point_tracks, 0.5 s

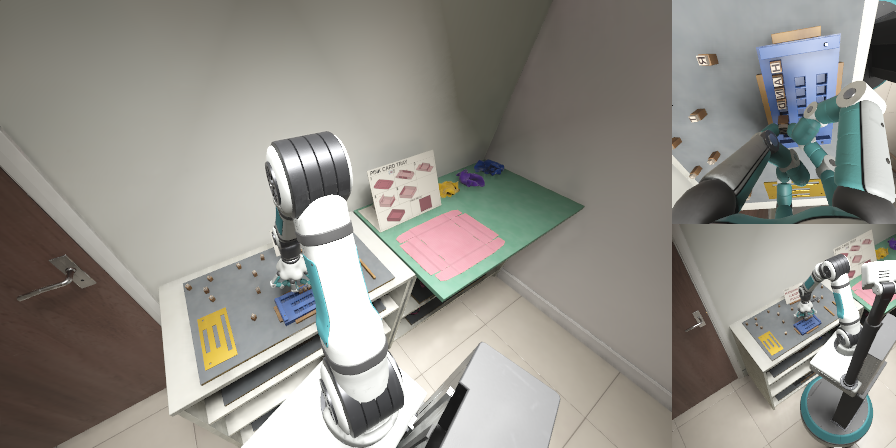R -142 216 890, 0 74 67, -52 57 -63, 28, tips 0 28 100, 25 -8 109, 8 8 146, -16 22 108, -11 -5 146. Base. Camera 854, 0 -74 -67
0: (291.1, 262.4, 0.810)
1: (299.1, 279.0, 0.906)
2: (290.7, 288.8, 0.875)
3: (0.000, 0.028, 0.100)
4: (0.025, -0.008, 0.109)
5: (0.008, 0.008, 0.146)
6: (-0.016, 0.022, 0.108)
7: (-0.011, -0.005, 0.146)
base: (0.000, 0.000, 0.000)

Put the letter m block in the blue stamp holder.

0: (290.4, 263.6, 0.813)
1: (296.7, 281.3, 0.905)
2: (291.6, 288.4, 0.883)
4: (0.026, -0.008, 0.109)
5: (0.001, 0.002, 0.142)
6: (-0.016, 0.022, 0.109)
7: (-0.004, 0.000, 0.142)
